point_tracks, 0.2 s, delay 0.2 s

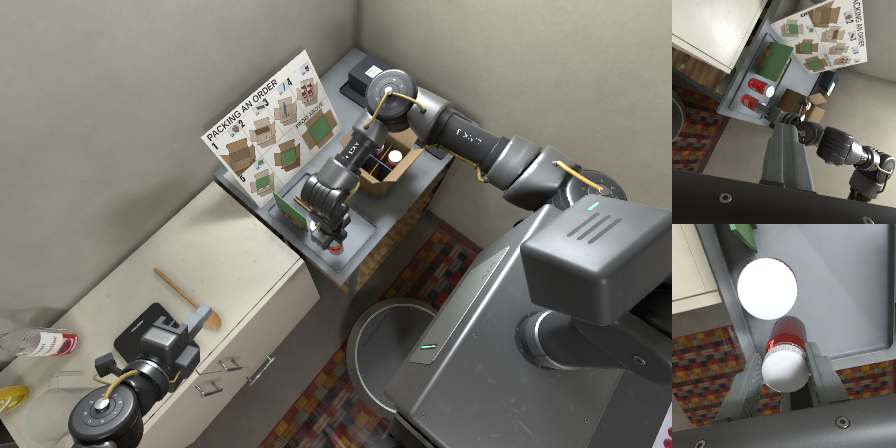R -11 45 982, 3 36 93, 66 -71 25, 41. L -239 161 607, 24 -46 86, 17 -85 -50, 0. Base. Camera 1036, -2 -36 -93
0: (329.7, 223.9, 0.870)
1: (324.5, 246.0, 0.975)
2: (338.1, 231.0, 0.990)
10: (155.9, 367.0, 0.505)
11: (202.2, 308.2, 0.602)
12: (202.5, 316.1, 0.612)
base: (0.000, 0.000, 0.000)

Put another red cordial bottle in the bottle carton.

0: (329.0, 213.1, 0.803)
1: (324.2, 237.3, 0.909)
2: (337.4, 223.0, 0.922)
